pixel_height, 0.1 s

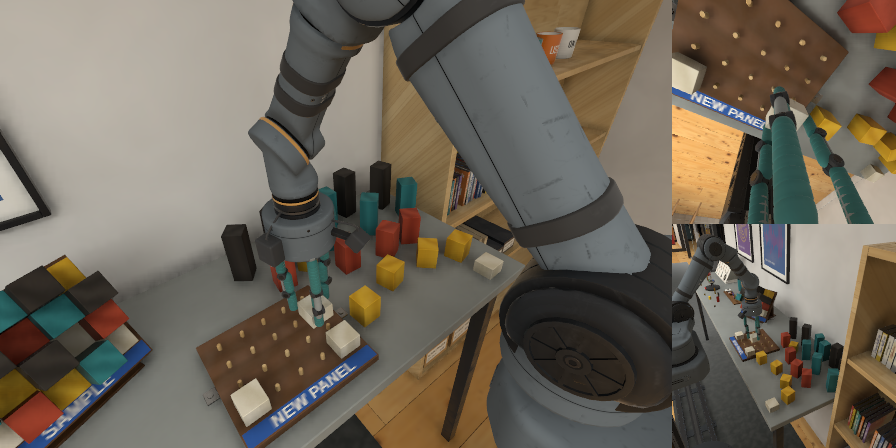R -65 453 410, 1 100 1, -37 0 93, 51. Base. Camera 557, -3 57 82, 100 5 0

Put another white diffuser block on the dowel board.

R303312091500500501481 B500500500
